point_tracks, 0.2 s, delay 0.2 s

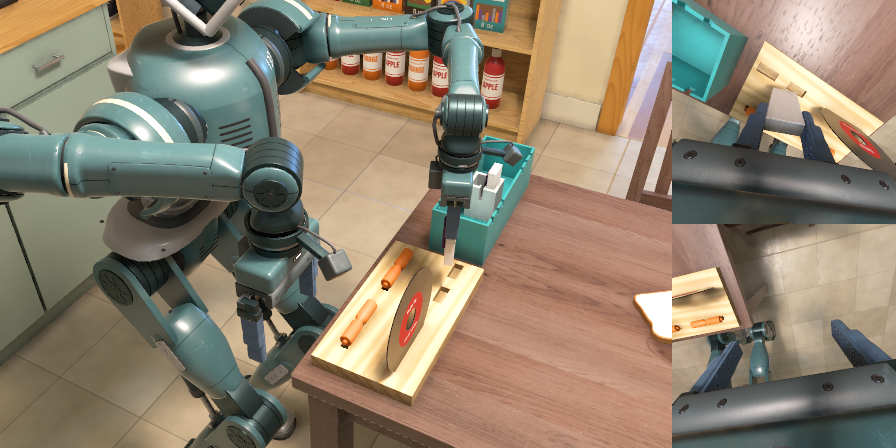R -63 112 872, 1 78 62, -46 56 -69, 110. L 197 -1 1224, 1 79 62, -16 61 -78, 39. Base. Camera 929, -1 -78 -62
0: (276.8, 239.9, 0.797)
1: (308.7, 283.2, 0.917)
2: (253.9, 353.3, 0.827)
10: (457.7, 162.7, 1.150)
11: (450.6, 233.1, 1.201)
12: (452.0, 211.7, 1.247)
base: (0.000, 0.000, 0.000)

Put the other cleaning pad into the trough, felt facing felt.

0: (276.9, 239.7, 0.797)
1: (308.7, 283.0, 0.917)
2: (253.9, 353.1, 0.827)
10: (467.4, 130.2, 1.173)
11: (469.3, 198.4, 1.229)
12: (451.7, 182.3, 1.266)
